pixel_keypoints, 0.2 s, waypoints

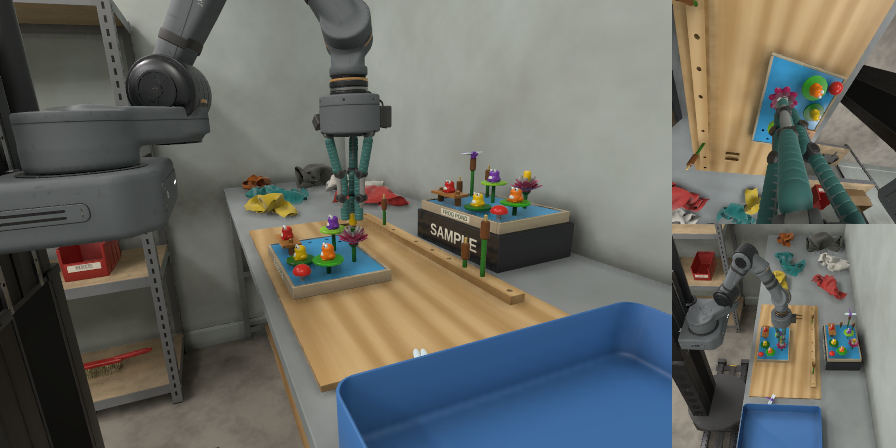R 30 -21 669, 4 96 26, -18 26 -95, 12. Base. Camera 279, -5 -96 -26

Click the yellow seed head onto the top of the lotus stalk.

R513379498517479493514483506 B500500500
